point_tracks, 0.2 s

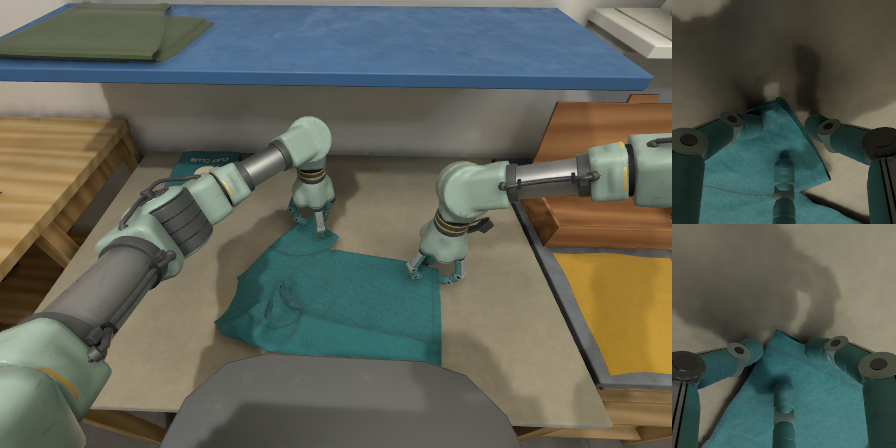R 203 99 673, 0 65 76, -19 74 -64, 39, tips 0 -28 147, 24 14 147, -24 14 147. L -51 -2 761, -1 65 76, 68 -55 48, 39, tips 0 28 147, 24 -14 146, -24 -14 146. Base. Head 3 49. Camera 593, 0 -66 -75
0: (444.7, 234.3, 0.582)
1: (429.8, 258.2, 0.692)
2: (430.0, 281.5, 0.654)
3: (0.000, -0.028, 0.147)
4: (0.024, 0.014, 0.147)
5: (-0.024, 0.014, 0.147)
10: (311.6, 184.9, 0.671)
11: (322.7, 215.4, 0.776)
12: (305.2, 228.9, 0.747)
13: (0.000, 0.028, 0.147)
14: (0.024, -0.014, 0.146)
15: (-0.024, -0.014, 0.146)
base: (0.000, 0.000, 0.000)
head: (0.050, 0.849)

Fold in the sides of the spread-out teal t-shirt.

0: (444.6, 235.1, 0.584)
1: (429.8, 258.8, 0.694)
2: (429.9, 282.1, 0.656)
10: (311.5, 185.8, 0.673)
11: (322.6, 216.0, 0.778)
12: (305.1, 229.5, 0.749)
13: (0.000, 0.027, 0.147)
